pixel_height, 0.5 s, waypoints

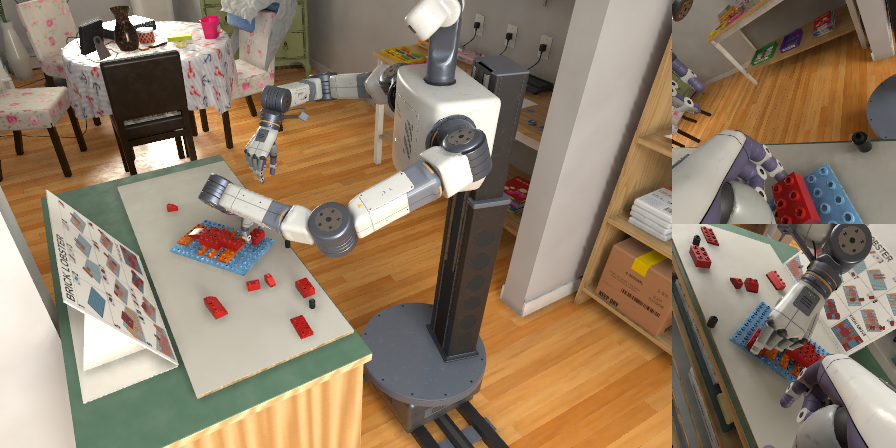R -209 761 1307, 0 100 0, -45 1 -90, 25, tips 15 20 124, 15 75 125, 6 43 74, -10 40 66, -22 40 59. L -233 850 1141, 1 100 1, -42 2 -91, 28, tips 15 -16 124, 16 -73 125, 6 -45 63, -10 -43 56, -22 -42 51. Base. Camera 888, 0 58 81, 100 1 0

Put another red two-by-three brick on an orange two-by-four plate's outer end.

R266174126500500500499t500500500i500500500m500500500r500500499l501500500 L255237021500500500485t504466490i503532489m500500501r500500500l500500500 B500500500
